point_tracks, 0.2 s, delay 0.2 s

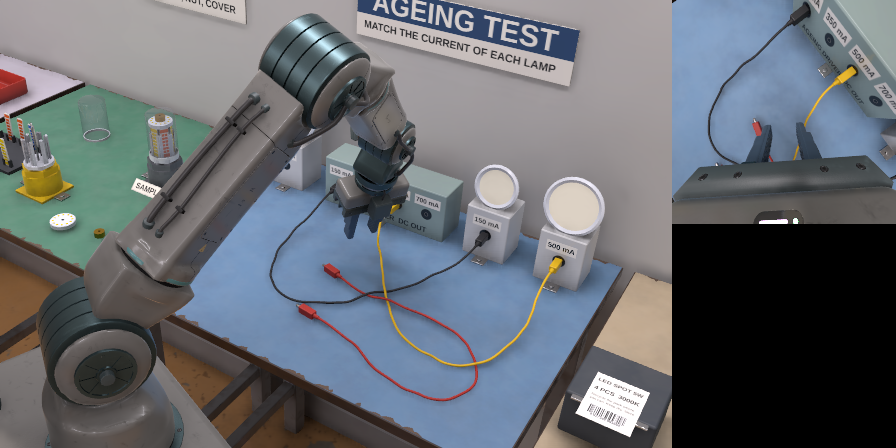R 43 6 1365, -14 61 78, 91 -23 35, 34. Base. Camera 843, 2 -83 -55
0: (373.1, 180.2, 1.272)
1: (346.0, 230.1, 1.355)
2: (374.4, 222.8, 1.374)
base: (0.000, 0.000, 0.000)

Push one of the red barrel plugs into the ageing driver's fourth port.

0: (375.3, 205.3, 1.249)
1: (343.0, 260.5, 1.318)
2: (364.5, 246.8, 1.351)
